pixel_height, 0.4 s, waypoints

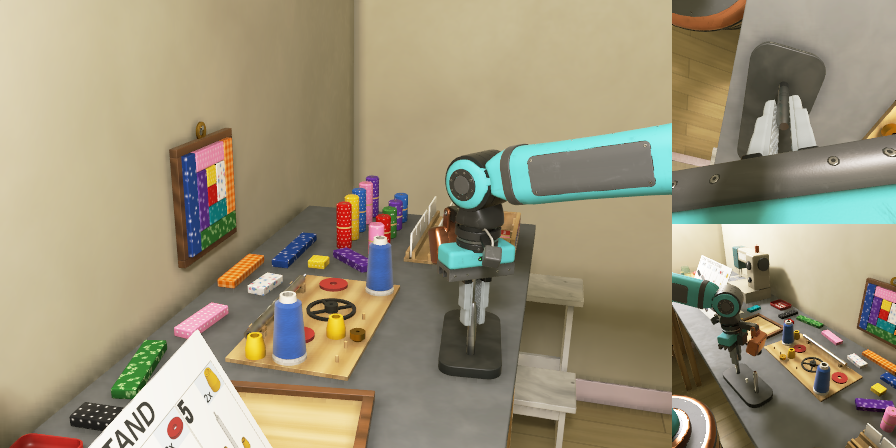R 216 487 1024, 0 100 0, -96 0 -29, 13. Base. Camera 572, 0 31 95, 100 0 0

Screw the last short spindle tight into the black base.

R471315085500613500487 B500500500
